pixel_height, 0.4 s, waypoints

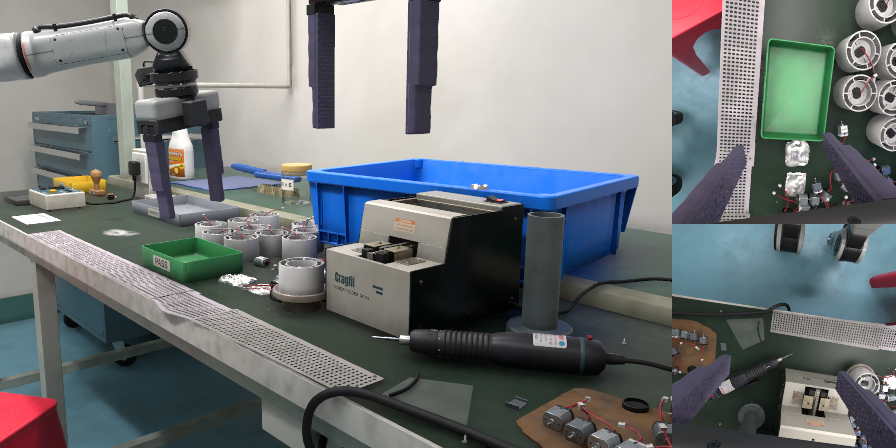R 32 24 685, 0 100 0, -65 0 76, 128. L -225 165 1040, 8 99 11, 58 -13 80, 94. Camera 292, 0 19 98, 100 0 0

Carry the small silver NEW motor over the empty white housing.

R366118268 L251220080500499500436
